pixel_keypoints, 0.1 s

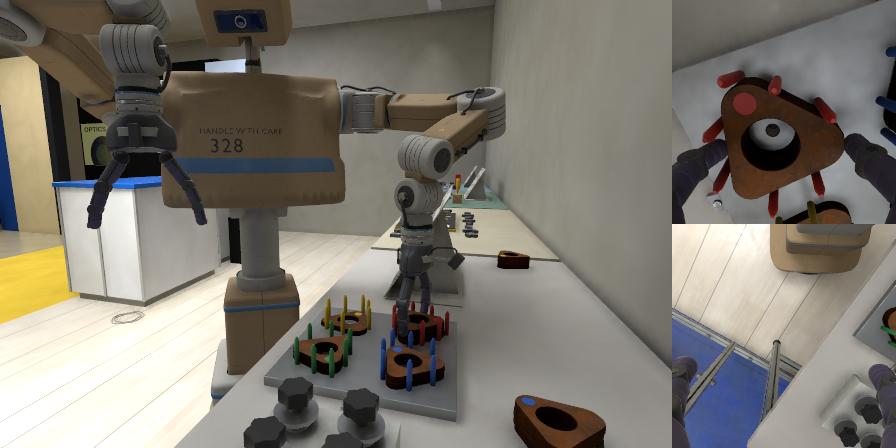R -279 -9 569, 0 99 17, 98 -4 21, 126, tips 0 -74 146, 0 74 147. L 151 180 730, 0 99 16, -54 14 -83, 87, tips 0 53 146, 0 -50 146. Base. Camera 352, 0 -99 -17

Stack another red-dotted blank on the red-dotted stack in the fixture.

R307367500260492500365487500i500500500 L579547499565653496588624503t500504500i500496500 B500500500
